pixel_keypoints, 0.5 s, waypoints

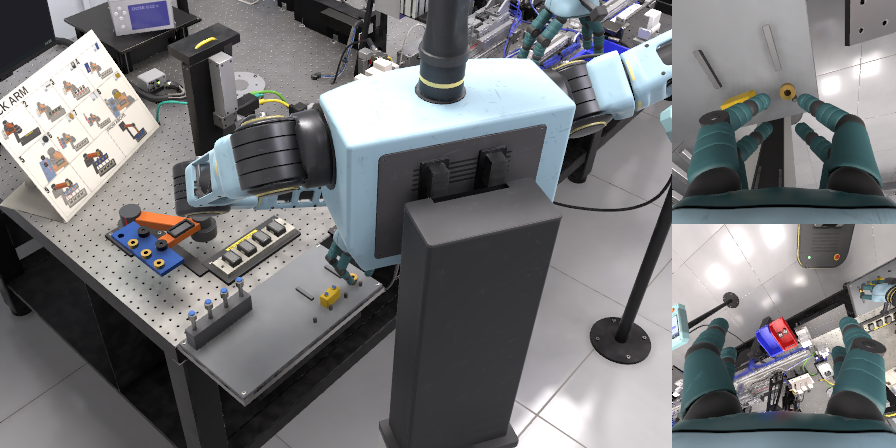R 402 -305 1366, 0 75 66, -95 20 -22, 112, tips 19 -66 131, 19 66 131, -19 66 131, -19 -66 131. L 39 94 1582, 0 75 66, 86 -34 38, 27, tips 19 22 131, 19 -22 131, -19 -21 131, -19 21 131. Base. Camera 1180, 0 -75 -67

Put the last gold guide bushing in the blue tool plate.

R735150500754236500689252500 L520523515531577515510591514i500500500m500500500r500499500 B500500500
